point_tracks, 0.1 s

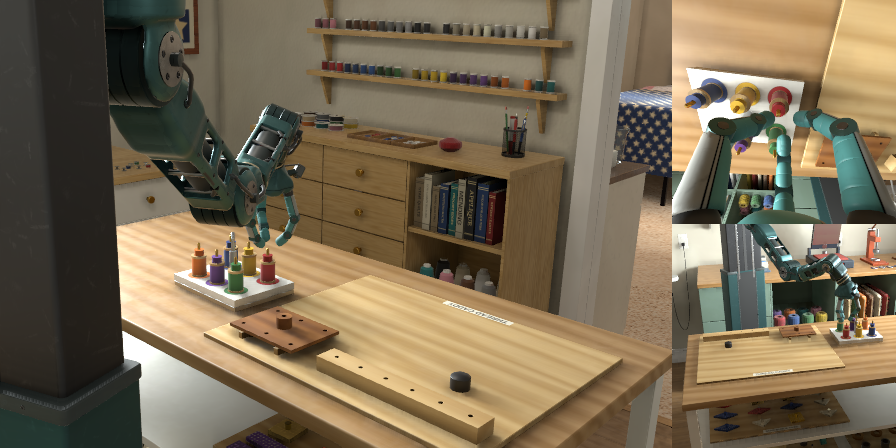R -132 27 1520, -1 96 27, 37 25 -89, 27, tips 0 -22 152, 19 11 152, -19 11 152. Base. Camera 1404, 2 -96 -27
0: (266.9, 177.0, 1.488)
1: (264.2, 233.7, 1.541)
2: (271.3, 240.2, 1.500)
3: (0.000, -0.022, 0.152)
4: (0.019, 0.011, 0.152)
5: (-0.019, 0.011, 0.152)
base: (0.000, 0.000, 0.000)

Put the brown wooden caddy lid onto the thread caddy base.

0: (270.5, 171.1, 1.446)
1: (267.1, 229.0, 1.504)
2: (275.5, 236.9, 1.453)
3: (0.000, -0.028, 0.152)
4: (0.024, 0.014, 0.152)
5: (-0.024, 0.014, 0.152)
